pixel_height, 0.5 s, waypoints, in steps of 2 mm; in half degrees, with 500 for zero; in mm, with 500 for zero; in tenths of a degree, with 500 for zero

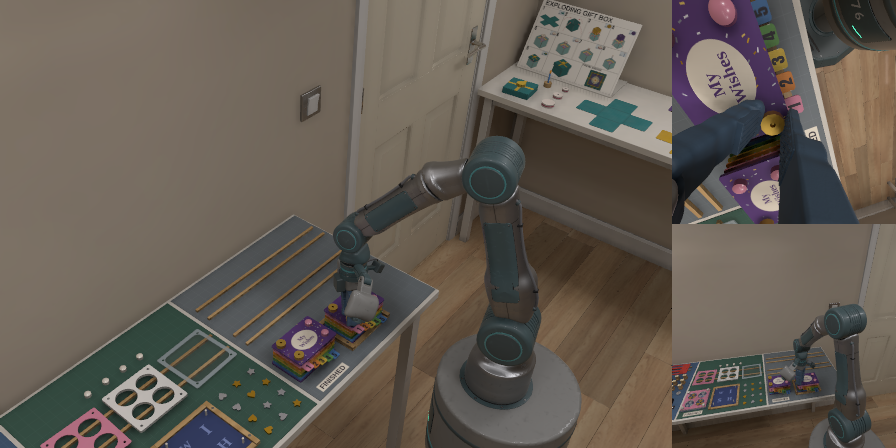R 91 1268 1270, 4 99 -13, 27 -13 -95, 22. Base. Camera 2148, 2 61 79, 100 -4 0

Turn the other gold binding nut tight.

R347317440500631501499 B500499500
